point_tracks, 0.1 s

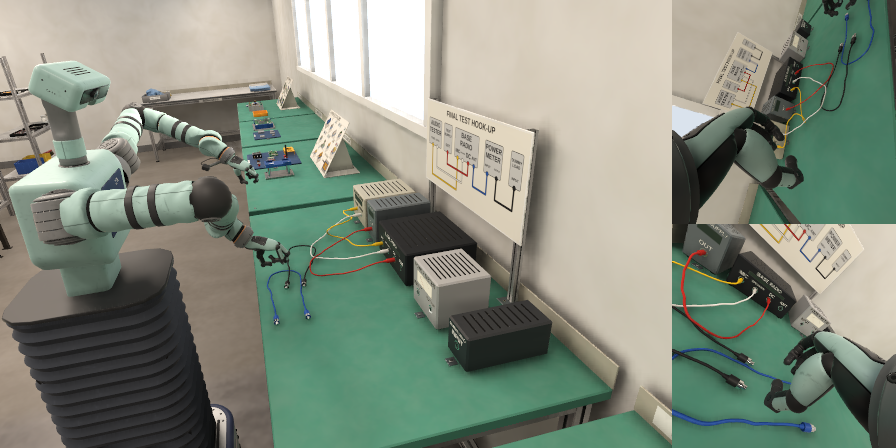R -168 119 1237, 28 84 47, 95 -17 -26, 15, tips 14 20 90, 14 59 91, 5 36 62. L -305 -145 1572, 35 77 53, -85 3 52, 15, tips 14 -20 91, 14 -59 92, 5 -37 62. Base. Camera 1553, -7 -91 -42
0: (261.2, 229.7, 1.181)
1: (270.6, 265.6, 1.242)
2: (281.8, 263.8, 1.233)
3: (0.014, 0.020, 0.090)
4: (0.014, 0.059, 0.091)
5: (0.005, 0.036, 0.062)
10: (235.1, 154.7, 1.508)
11: (247.2, 183.3, 1.581)
12: (254.6, 182.5, 1.563)
13: (0.014, -0.020, 0.091)
14: (0.014, -0.059, 0.092)
15: (0.005, -0.037, 0.062)
base: (0.000, 0.000, 0.000)

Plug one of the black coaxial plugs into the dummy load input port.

0: (262.0, 230.1, 1.180)
1: (271.2, 265.9, 1.241)
2: (282.4, 264.2, 1.232)
10: (235.7, 154.7, 1.507)
11: (247.7, 183.4, 1.580)
12: (255.1, 182.6, 1.562)
14: (0.014, -0.060, 0.091)
15: (0.005, -0.037, 0.061)
base: (-0.010, 0.004, 0.012)
